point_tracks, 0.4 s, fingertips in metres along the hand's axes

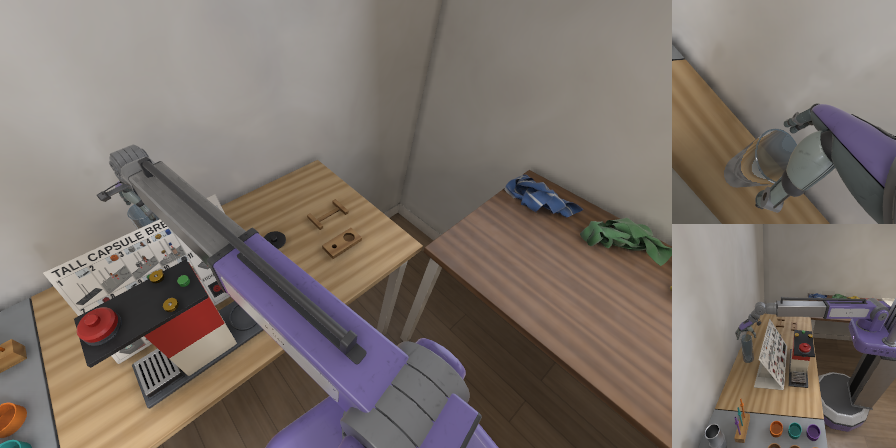R -569 -46 939, 4 68 73, -79 -43 44, 93, tips 14 -10 122, 24 104 119, 6 105 123, -9 31 78, -19 32 70. Base. Camera 894, 0 -66 -75
0: (117.8, 174.7, 0.851)
1: (150.0, 215.4, 0.914)
2: (129.6, 199.6, 0.963)
3 thumb: (0.014, -0.010, 0.122)
4 index: (0.024, 0.104, 0.119)
5 middle: (0.006, 0.105, 0.123)
6 ring: (-0.009, 0.031, 0.078)
7 little: (-0.019, 0.032, 0.070)
base: (0.000, 0.000, 0.000)

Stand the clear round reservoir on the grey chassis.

0: (118.8, 176.0, 0.854)
1: (150.9, 216.5, 0.917)
2: (130.4, 200.6, 0.967)
3 thumb: (0.015, -0.009, 0.122)
5 middle: (0.006, 0.104, 0.123)
6 ring: (-0.009, 0.031, 0.077)
7 little: (-0.017, 0.032, 0.070)
